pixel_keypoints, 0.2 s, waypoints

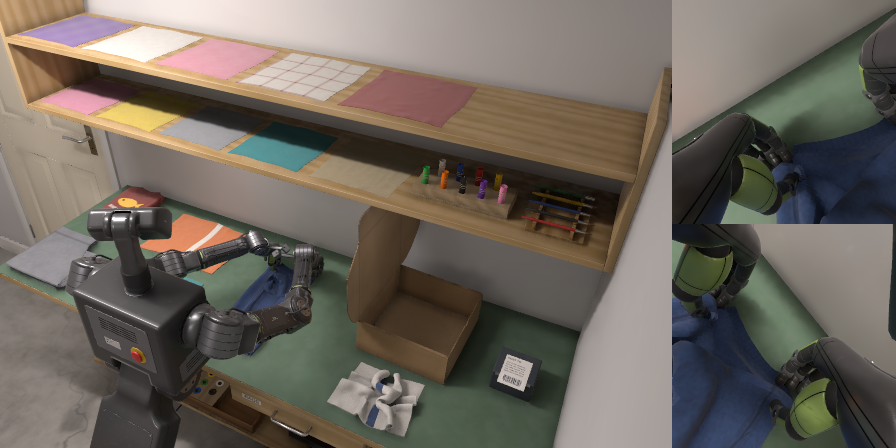R -103 197 2086, 0 82 58, 13 -57 81, 19, tips 16 33 122, 21 65 124, 4 68 124, -12 68 122, -28 70 109. L -229 160 2137, 2 81 59, -24 58 -78, 15, tips 15 -36 121, 20 -64 124, 4 -68 124, -12 -67 122, -28 -69 109. Base. Camera 1384, 0 -82 -58

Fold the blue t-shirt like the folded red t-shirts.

R470542501470584503472577498t501509498i499496499m500497499r500497500l500497500 L435526500437566503439561498t501494499i501503500m500504501r500503500l500503500 B500500500
